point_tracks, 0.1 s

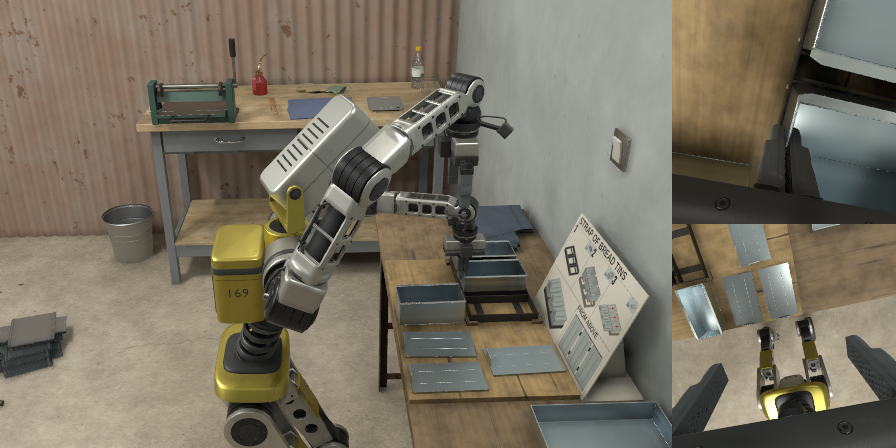R 253 -71 1441, 2 90 44, 4 44 -90, 110. L 363 145 2008, 2 90 44, 100 -3 2, 2. Base. Camera 1095, -2 -90 -44
0: (461.1, 133.1, 1.388)
1: (451.4, 176.5, 1.499)
2: (464.1, 201.5, 1.382)
10: (463.6, 236.3, 1.955)
11: (464.9, 273.2, 2.008)
12: (457.2, 273.5, 2.008)
base: (0.000, 0.000, 0.000)

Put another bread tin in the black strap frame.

0: (461.1, 133.1, 1.387)
1: (451.5, 176.5, 1.499)
2: (464.1, 201.6, 1.382)
10: (464.0, 236.3, 1.955)
11: (469.5, 273.2, 2.008)
12: (452.8, 273.6, 2.008)
